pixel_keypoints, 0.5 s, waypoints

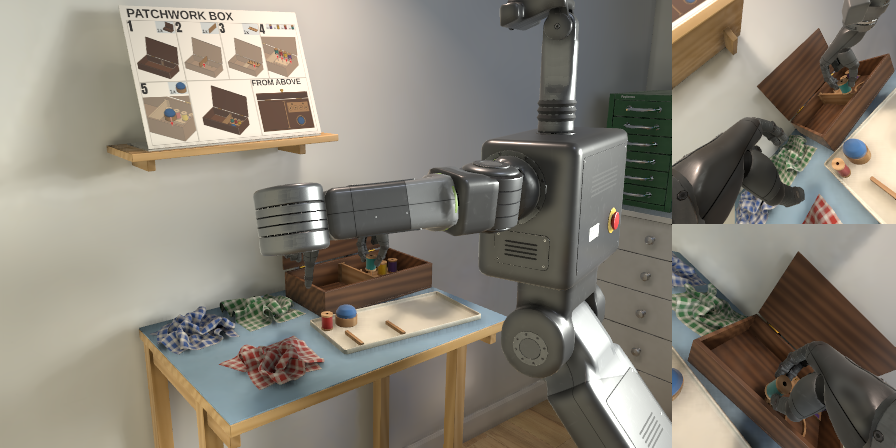R 90 88 1532, -11 93 36, -73 -33 60, 21, tips 15 26 124, 24 62 125, 6 62 125, -10 43 56, -22 42 51. L -68 98 1312, -5 82 57, 18 56 -81, 73, tips 15 -2 125, 24 -90 126, 6 -91 125, -10 -40 66, -21 -39 60. Base. Camera 604, -2 -97 -26

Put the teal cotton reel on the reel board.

R529476578528539580522533575t500510498i499496499m501496499r500500500l500500500 L470498500471587498466545502t500500500i500500500m500500500r500500500l500500500
